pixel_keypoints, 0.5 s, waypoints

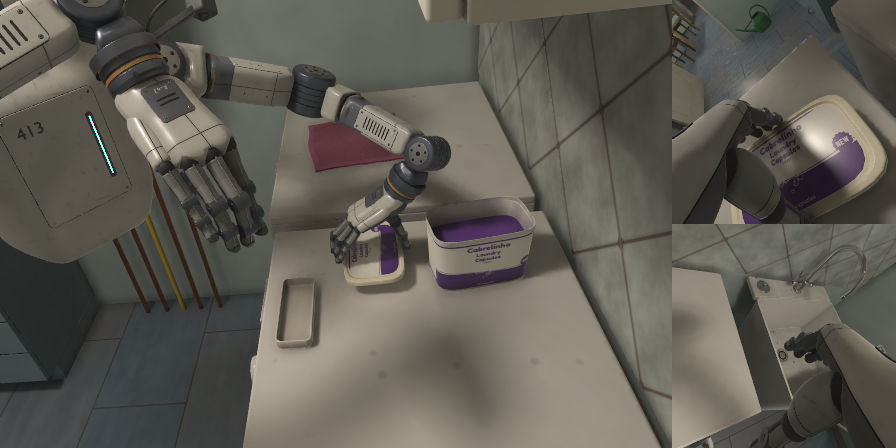R -120 -18 563, 11 79 61, 70 37 -61, 96, tips 15 -12 123, 21 106 124, 4 106 125, -13 107 122, -28 104 102. L 68 43 1012, 12 81 58, 99 -8 -9, 96, tips 15 15 122, 21 -109 123, 4 -110 123, -12 -109 121, -28 -103 103. Camera 690, -11 -79 -61

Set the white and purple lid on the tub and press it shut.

R352312500 L525402453561479467502500446t500493502i500503501m500500500r500500500l500499500
